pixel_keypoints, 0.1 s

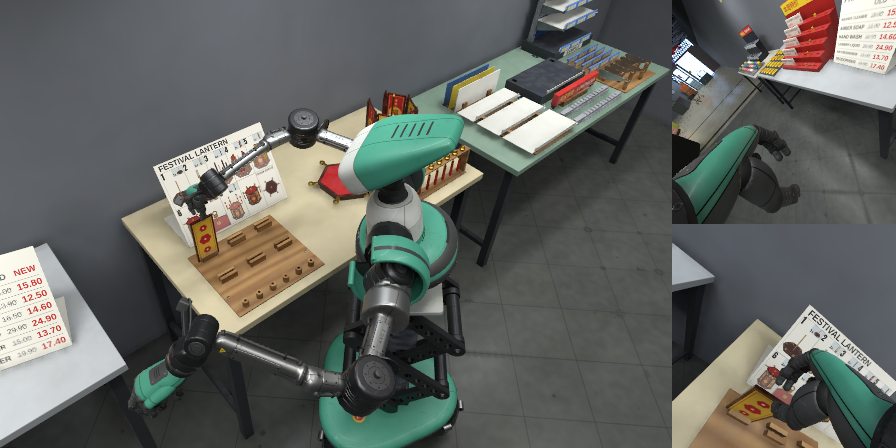R -427 -33 1633, -6 69 72, -65 -57 50, 21, tips 15 29 125, 24 65 125, 6 65 125, -10 41 66, -21 39 59. L -348 354 1053, -3 72 70, 93 -23 28, 42, tips 15 -19 125, 24 -75 126, 7 -75 125, -10 -40 66, -21 -39 59. Base. Camera 1323, 3 -72 -69

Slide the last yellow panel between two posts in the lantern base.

R359447508368495507360482509t500500500i500500500m500500500r500500500l500501500 L314714500345752501309769499t500500500m500500500r500500500l500500500 B500500500
